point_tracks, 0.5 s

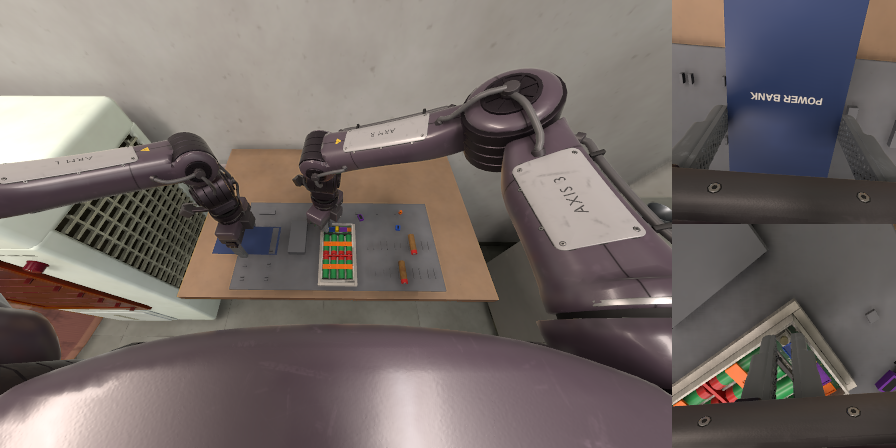R -28 6 679, 0 53 85, 53 -72 45, 11. L -250 41 630, 0 53 85, 2 -85 53, 87. Base. Head 0 58. Camera 625, 0 -53 -85
0: (324.1, 200.7, 0.577)
1: (323.0, 228.6, 0.672)
2: (328.5, 221.3, 0.685)
10: (229.3, 213.2, 0.528)
11: (250.4, 221.3, 0.658)
12: (241.7, 255.1, 0.601)
base: (0.000, 0.000, 0.000)
head: (-0.001, 1.012)

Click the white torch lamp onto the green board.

0: (324.8, 200.9, 0.578)
1: (326.3, 227.9, 0.675)
2: (326.6, 222.2, 0.686)
10: (229.2, 213.1, 0.528)
11: (250.2, 221.8, 0.657)
12: (241.8, 254.3, 0.602)
